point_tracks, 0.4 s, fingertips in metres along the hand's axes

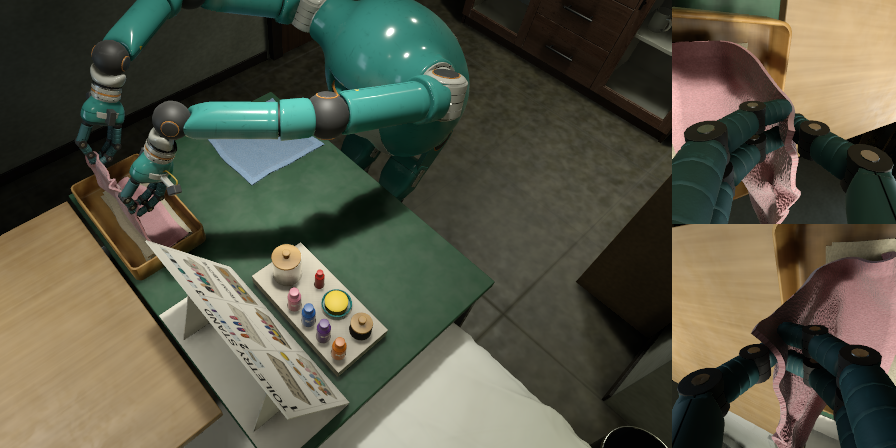R -550 -152 1161, -33 84 43, 66 -12 74, 0, tips 0 -8 146, 12 3 147, -12 4 147. L -428 -36 1086, -50 69 53, -57 20 -80, 0, tips 0 8 145, 12 -3 146, -12 -3 147. Base. Camera 1057, 5 -58 -81
0: (102.8, 107.9, 1.109)
1: (91.3, 156.9, 1.154)
2: (100.1, 156.7, 1.168)
3 thumb: (0.000, -0.008, 0.146)
4 index: (0.012, 0.003, 0.147)
5 middle: (-0.012, 0.004, 0.147)
10: (152.9, 164.3, 1.022)
11: (131.6, 207.0, 1.078)
12: (139.8, 205.3, 1.094)
13 thumb: (0.000, 0.008, 0.145)
14 index: (0.012, -0.003, 0.146)
15 middle: (-0.012, -0.003, 0.147)
base: (0.000, 0.000, 0.000)

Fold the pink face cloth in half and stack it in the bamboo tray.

0: (101.1, 119.7, 1.126)
1: (86.9, 167.5, 1.165)
2: (95.6, 167.6, 1.180)
3 thumb: (0.000, 0.016, 0.134)
4 index: (0.012, -0.015, 0.138)
5 middle: (-0.012, -0.015, 0.138)
10: (149.1, 177.1, 1.037)
11: (125.3, 219.1, 1.086)
12: (133.4, 217.7, 1.102)
13 thumb: (0.000, -0.014, 0.133)
14 index: (0.012, 0.013, 0.138)
15 middle: (-0.012, 0.015, 0.137)
